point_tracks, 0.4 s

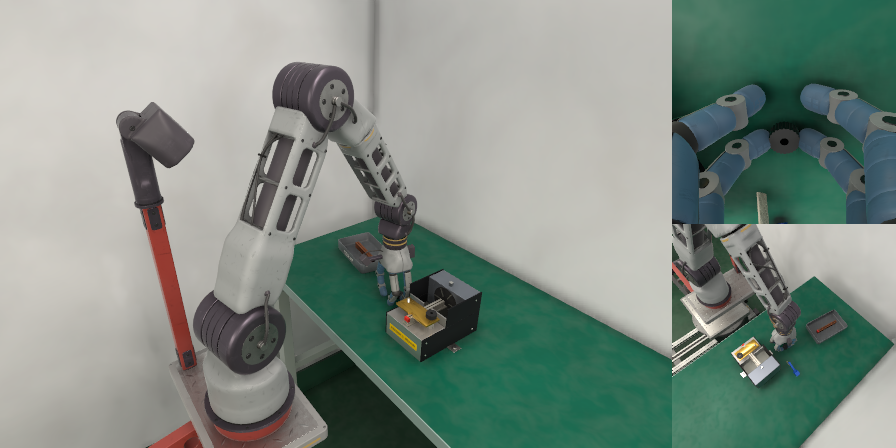R 150 182 1160, 4 88 46, -33 -43 84, 23, tips 19 -20 147, 18 19 147, -18 17 148, -18 -17 148. Base. Camera 715, -3 -89 -46
0: (393.6, 253.6, 1.104)
1: (396.4, 297.9, 1.141)
2: (389.1, 288.5, 1.178)
3: (0.019, -0.020, 0.147)
4: (0.018, 0.019, 0.147)
5: (-0.018, 0.017, 0.148)
6: (-0.018, -0.017, 0.148)
base: (0.000, 0.000, 0.000)

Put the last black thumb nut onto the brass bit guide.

0: (393.4, 252.4, 1.102)
1: (396.3, 296.8, 1.139)
2: (388.9, 287.5, 1.176)
5: (-0.018, 0.000, 0.141)
6: (-0.018, 0.001, 0.141)
